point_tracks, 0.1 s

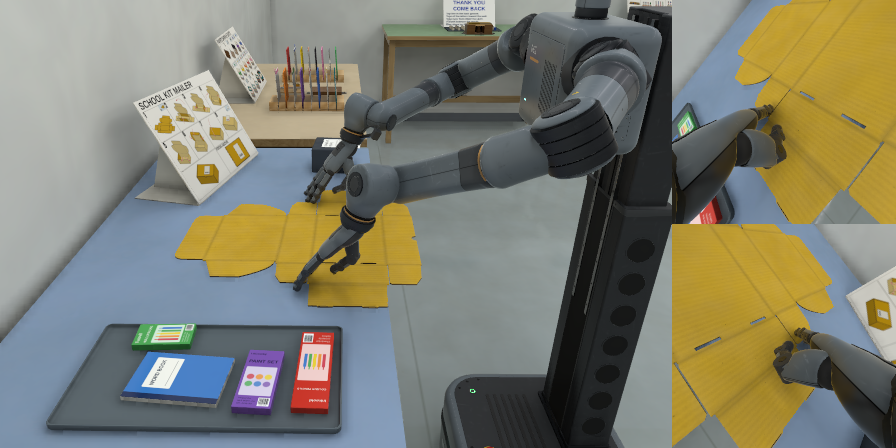R 31 -88 1529, 29 81 51, -91 40 -12, 50, tips 45 82 85, 33 144 95, 6 153 101, -22 147 94. L 29 113 1122, 30 90 33, 91 -16 -39, 51, tips 33 -81 93, 34 -144 95, 6 -154 100, -22 -144 97. Base. Camera 1470, 0 -90 -44
0: (333.4, 151.2, 1.468)
1: (358.2, 185.2, 1.533)
2: (334.6, 195.5, 1.524)
3: (0.045, 0.082, 0.085)
4: (0.033, 0.144, 0.095)
5: (0.006, 0.153, 0.101)
6: (-0.022, 0.147, 0.094)
10: (331.7, 226.0, 1.083)
11: (366.7, 278.4, 1.108)
12: (333.5, 282.6, 1.136)
13: (0.033, -0.081, 0.093)
14: (0.034, -0.144, 0.095)
15: (0.006, -0.154, 0.100)
16: (-0.022, -0.144, 0.097)
base: (0.000, 0.000, 0.000)

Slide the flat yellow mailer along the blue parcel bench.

0: (341.4, 152.4, 1.479)
1: (366.4, 185.3, 1.544)
2: (344.6, 195.7, 1.537)
4: (0.034, 0.143, 0.096)
5: (0.006, 0.148, 0.106)
6: (-0.022, 0.147, 0.093)
10: (343.5, 225.9, 1.095)
11: (379.0, 276.7, 1.120)
12: (347.7, 281.5, 1.148)
13: (0.033, -0.082, 0.094)
14: (0.034, -0.146, 0.092)
15: (0.006, -0.148, 0.106)
16: (-0.021, -0.144, 0.097)
